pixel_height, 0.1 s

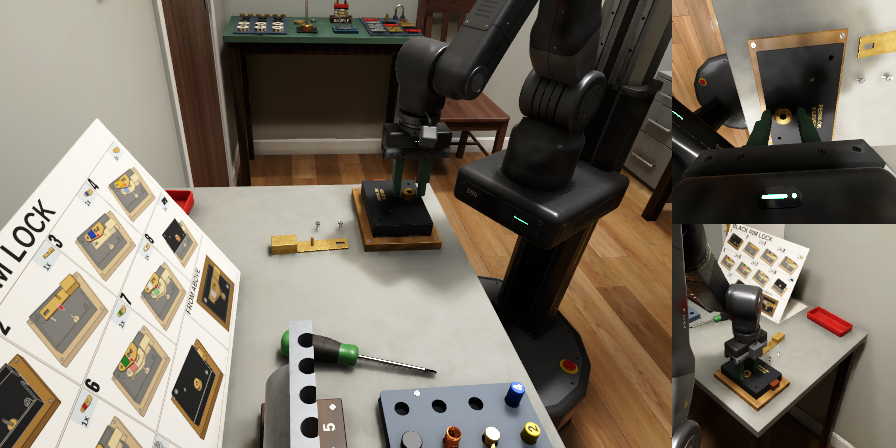R 149 424 712, 1 100 0, -100 1 -9, 36. Base. Camera 489, 2 58 81, 100 -3 0

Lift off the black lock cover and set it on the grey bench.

R408190061500500500500 B500500500
